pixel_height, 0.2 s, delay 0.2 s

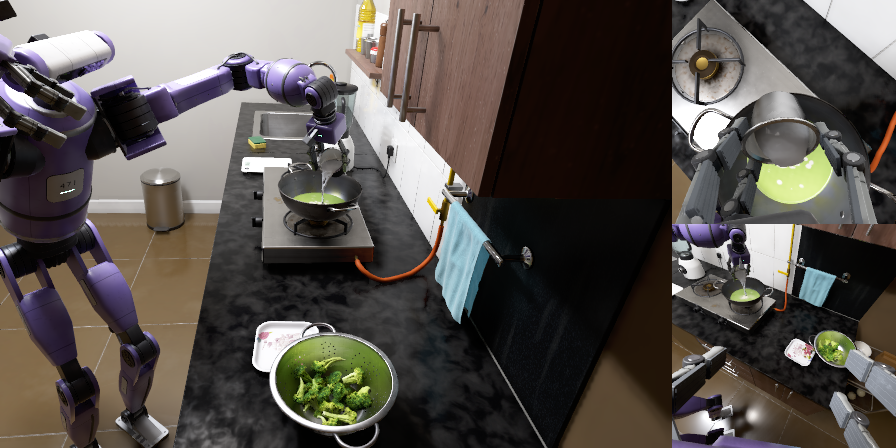R -412 225 734, 67 63 39, 45 8 -89, 128. L 23 503 1316, 17 92 35, 90 0 -44, 78. Camera 777, 3 48 88, 100 -7 0

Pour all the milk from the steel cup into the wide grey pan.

R071112552 L332161279523513487491
